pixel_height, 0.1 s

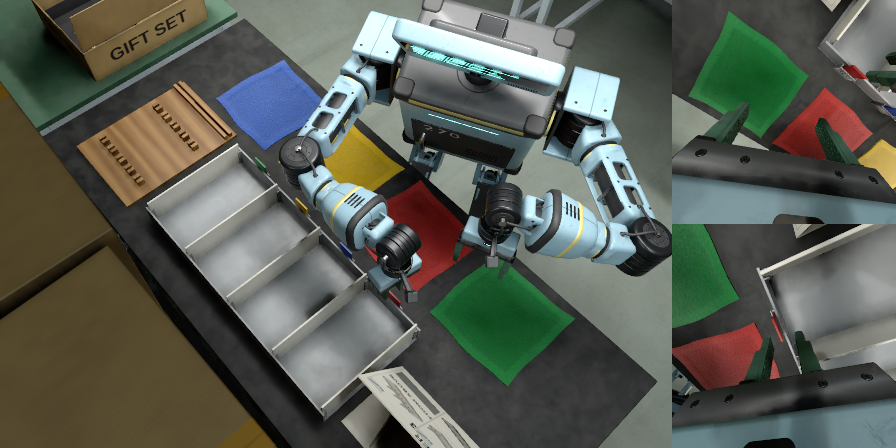R 125 1354 603, 1 100 -2, -83 0 -55, 31. L 315 1279 631, -6 99 -12, -91 0 42, 93. Base. Camera 1479, 0 87 50, 100 0 0

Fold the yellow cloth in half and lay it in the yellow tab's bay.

R387289132497514499503 L472256198495503503496 B500500500
